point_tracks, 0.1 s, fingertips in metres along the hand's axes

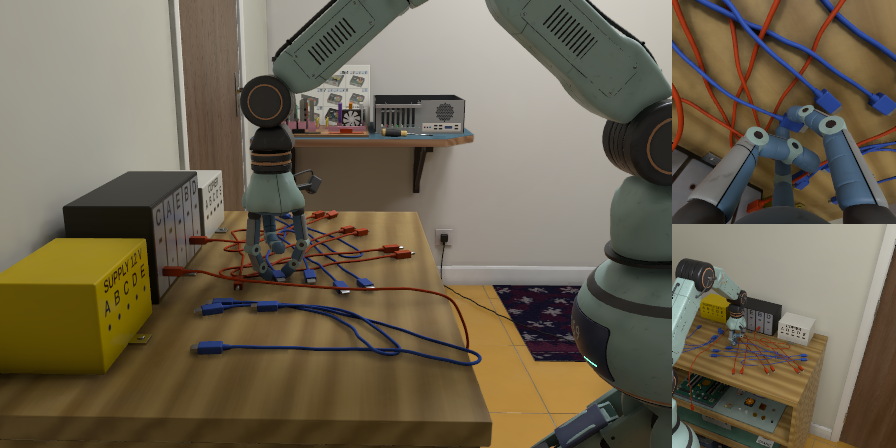R -92 66 991, 2 97 24, 33 22 -92, 23, tips 0 28 102, 14 5 148, -14 6 148. Base. Camera 1160, -1 -96 -26
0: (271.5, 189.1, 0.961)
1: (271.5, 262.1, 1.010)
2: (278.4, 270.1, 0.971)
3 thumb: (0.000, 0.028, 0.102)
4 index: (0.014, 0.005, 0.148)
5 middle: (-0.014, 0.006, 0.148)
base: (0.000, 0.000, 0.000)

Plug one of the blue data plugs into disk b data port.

0: (271.4, 189.6, 0.962)
1: (272.7, 263.9, 1.004)
2: (277.1, 269.1, 0.978)
4 index: (-0.001, 0.002, 0.143)
5 middle: (-0.001, 0.003, 0.144)
